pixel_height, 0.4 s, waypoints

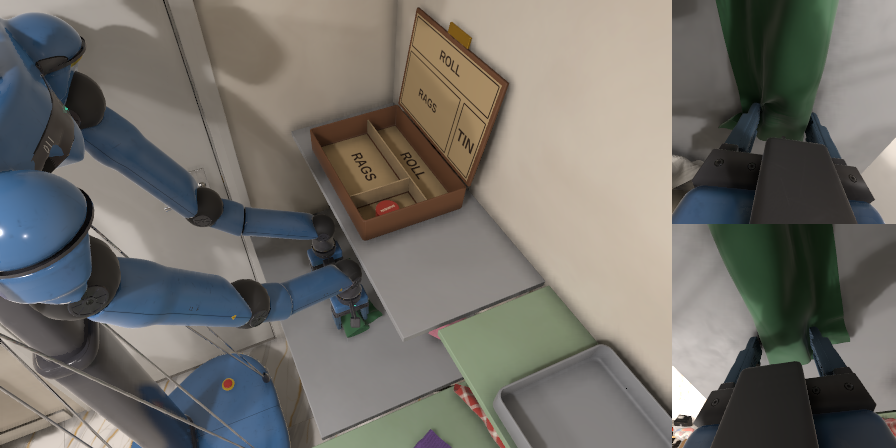R -21 1180 662, 2 100 0, 93 -2 36, 70. L -90 1181 820, 1 100 0, -93 1 -36, 65. Base. Camera 1196, -4 75 65, 100 5 0

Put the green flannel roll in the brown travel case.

R350317016500500500490 L327273015500500501490 B500500500
